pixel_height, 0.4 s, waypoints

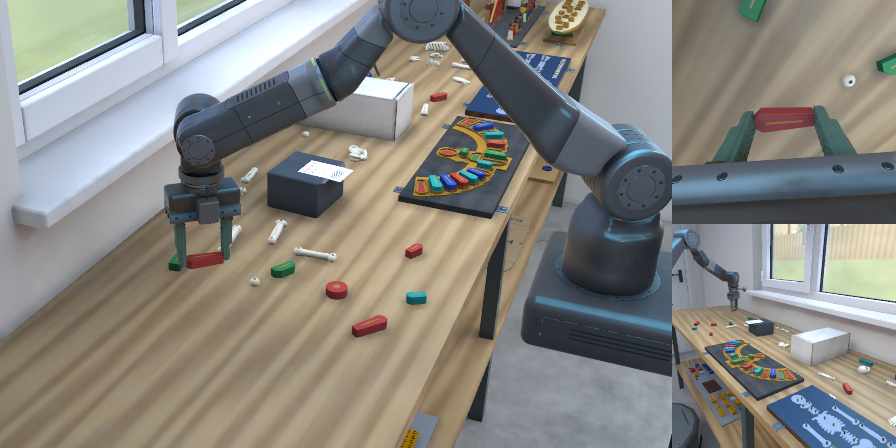R -186 752 1311, -1 100 0, 94 0 35, 59. Base. Camera 833, 2 47 88, 100 -3 0

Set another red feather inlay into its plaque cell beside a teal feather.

R278216090500461500492 B500500500
